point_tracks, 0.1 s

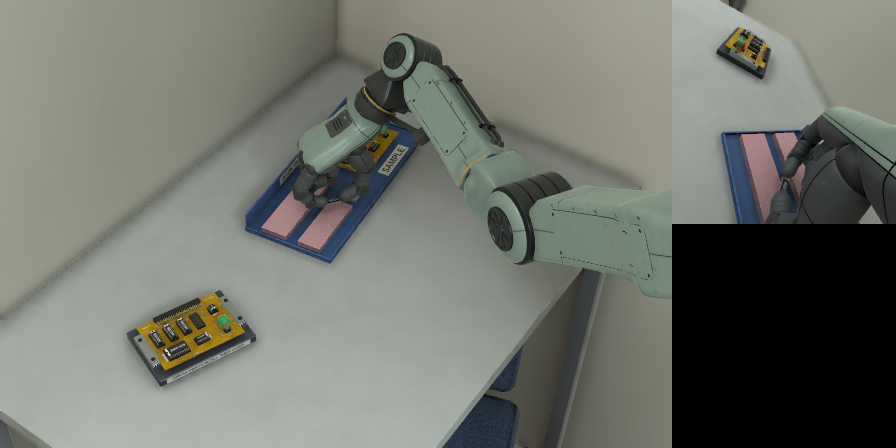R -6 -34 1705, -1 71 71, -96 19 -21, 9, tips 23 36 129, 24 74 131, 8 52 81, -13 50 72. Base. Camera 1193, 1 -72 -69
0: (331.8, 142.3, 1.620)
1: (339.9, 199.2, 1.708)
2: (322.2, 202.7, 1.702)
3: (0.023, 0.036, 0.129)
4: (0.024, 0.074, 0.131)
5: (0.008, 0.052, 0.081)
6: (-0.013, 0.050, 0.072)
base: (0.000, 0.000, 0.000)

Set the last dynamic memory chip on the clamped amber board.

0: (327.1, 143.3, 1.599)
1: (330.3, 199.7, 1.688)
2: (317.6, 201.3, 1.685)
3: (0.023, 0.038, 0.128)
4: (0.025, 0.072, 0.129)
6: (-0.013, 0.049, 0.072)
